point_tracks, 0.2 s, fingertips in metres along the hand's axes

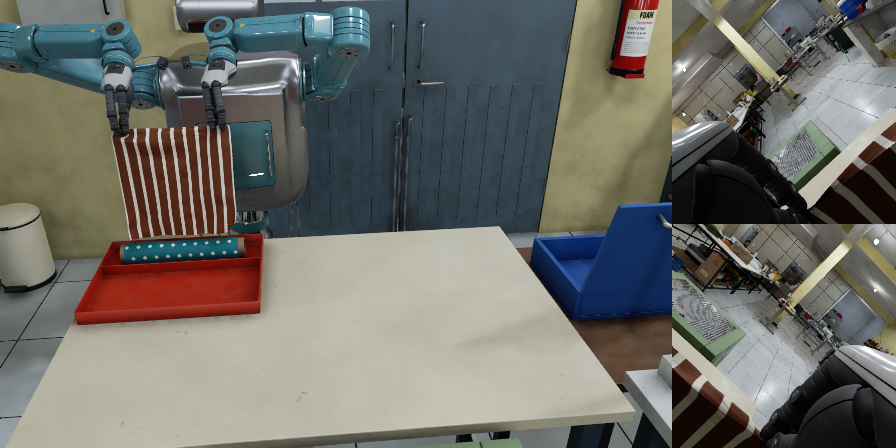R -439 -197 1171, 4 99 13, 7 12 -99, 0, tips 12 40 124, 21 47 125, 5 51 126. L -250 -207 1184, 5 99 13, -7 -13 99, 0, tips 14 -39 125, 21 -52 126, 2 -49 125. Base. Camera 685, -2 -89 -46
0: (116.4, 67.6, 1.155)
1: (123.2, 127.7, 1.181)
2: (120.3, 127.3, 1.161)
3 thumb: (0.012, 0.040, 0.124)
4 index: (0.021, 0.047, 0.125)
5 middle: (0.005, 0.051, 0.126)
10: (210.4, 64.3, 1.168)
11: (215.5, 123.8, 1.194)
12: (214.2, 123.3, 1.174)
13 thumb: (0.014, -0.039, 0.125)
14 index: (0.021, -0.052, 0.126)
15 middle: (0.002, -0.049, 0.125)
base: (0.000, 0.000, 0.000)

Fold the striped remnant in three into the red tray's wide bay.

0: (117.4, 67.5, 1.155)
1: (124.0, 127.6, 1.181)
2: (121.1, 127.2, 1.161)
3 thumb: (0.019, 0.073, 0.107)
4 index: (0.018, 0.028, 0.113)
5 middle: (0.005, 0.039, 0.119)
10: (211.3, 64.2, 1.168)
11: (216.2, 123.7, 1.194)
12: (215.0, 123.3, 1.174)
13 thumb: (0.019, -0.076, 0.106)
14 index: (0.018, -0.027, 0.113)
15 middle: (0.005, -0.037, 0.118)
base: (-0.002, -0.011, 0.000)
